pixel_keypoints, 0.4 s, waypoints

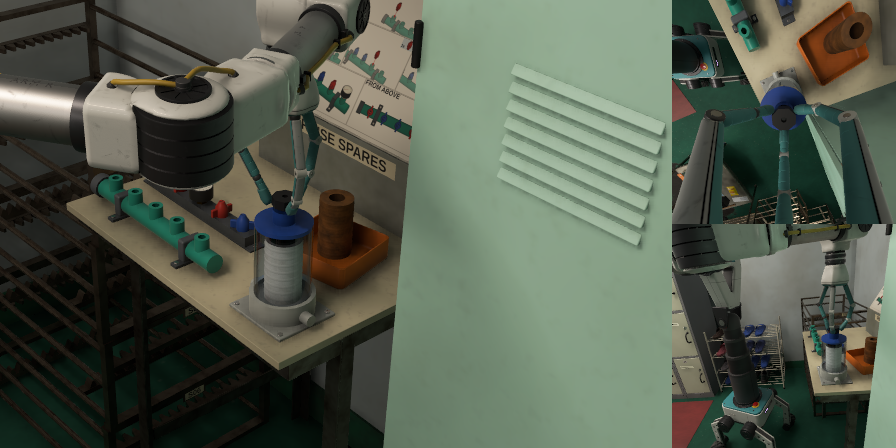R -72 -35 1555, -5 86 51, 98 13 -12, 35, tips 0 -24 199, 21 12 200, -21 12 199. Base. Camera 951, 5 -86 -50

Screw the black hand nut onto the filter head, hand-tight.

R450348500436460499460463502t500518494i477486491m522487492 B500500500
